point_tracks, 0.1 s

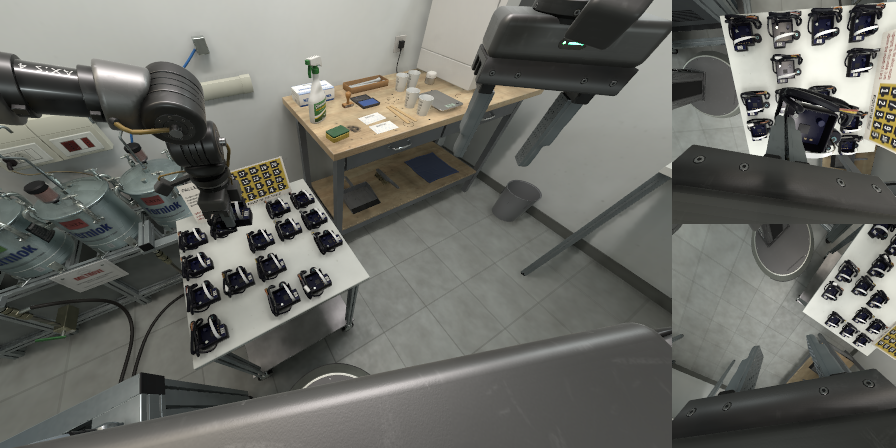R 189 -90 271, 0 63 78, -96 -21 17, 62. L -260 -9 552, -8 63 77, -19 -77 61, 2. Base. Head -9 51. Camera 1463, 0 -63 -78
0: (575.4, 12.7, 0.177)
1: (530.2, 153.1, 0.264)
2: (456.8, 143.0, 0.277)
10: (212.7, 181.9, 0.459)
11: (229.5, 216.1, 0.559)
12: (228.6, 223.0, 0.545)
base: (0.000, 0.000, 0.000)
head: (-0.166, 0.895)

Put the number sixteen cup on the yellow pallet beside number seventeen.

0: (576.9, 12.1, 0.177)
1: (531.0, 153.0, 0.263)
2: (457.4, 142.8, 0.277)
10: (226.6, 178.5, 0.413)
11: (243.4, 216.8, 0.512)
12: (241.6, 223.7, 0.499)
head: (-0.168, 0.894)
